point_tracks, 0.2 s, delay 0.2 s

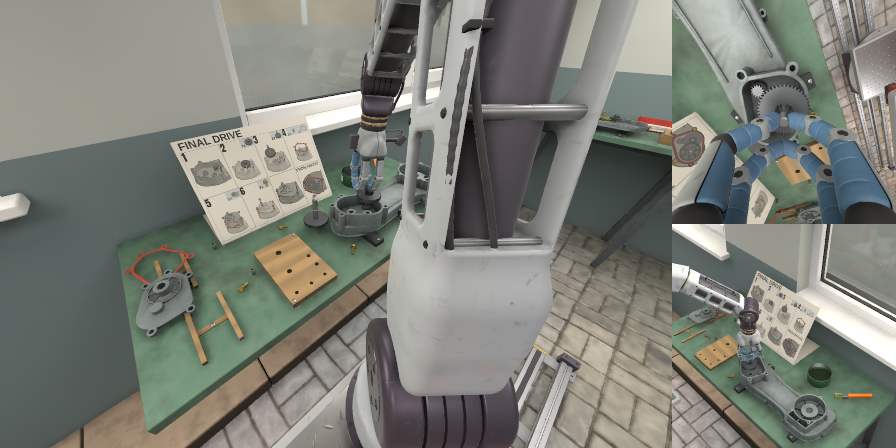R 74 -104 623, -7 79 61, 25 60 -76, 5, tips 19 -10 145, 18 11 145, -18 3 146, -18 -6 145. Base. Head -39 40. Camera 490, 0 -77 -64
0: (369.7, 139.6, 0.550)
1: (360.9, 182.3, 0.633)
2: (364.1, 186.7, 0.614)
3: (0.019, -0.010, 0.145)
4: (0.018, 0.011, 0.145)
5: (-0.018, 0.003, 0.146)
6: (-0.018, -0.006, 0.145)
base: (0.000, 0.000, 0.000)
head: (-0.685, 0.699)

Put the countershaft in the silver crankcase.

0: (370.9, 145.3, 0.559)
1: (362.6, 186.9, 0.640)
2: (365.1, 190.6, 0.625)
3: (0.019, 0.019, 0.127)
4: (0.018, -0.029, 0.116)
5: (-0.018, -0.037, 0.112)
6: (-0.018, 0.034, 0.114)
